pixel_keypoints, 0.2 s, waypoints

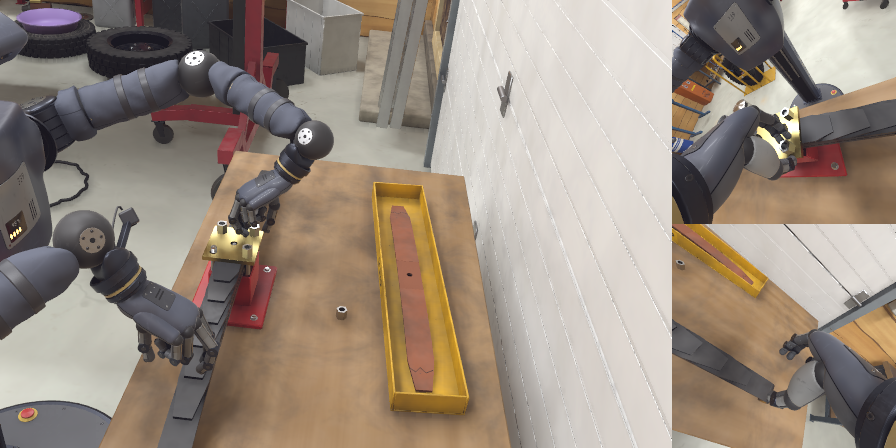R -226 188 965, -9 84 53, 99 13 -4, 61, tips 15 9 125, 24 85 126, 6 85 126, -10 40 66, -22 39 60. L -161 7 1362, -8 84 54, 96 -8 27, 27, tips 15 -25 124, 23 -67 125, 6 -67 125, -10 -40 62, -22 -40 56. Base. Camera 892, 8 -84 -53

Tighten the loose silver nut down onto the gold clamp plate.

R337596500t500500500i500499500m500500500l501500499 L419424501427498506409509494t500500500i500500500m500500500r500499502l500500502 B500500500
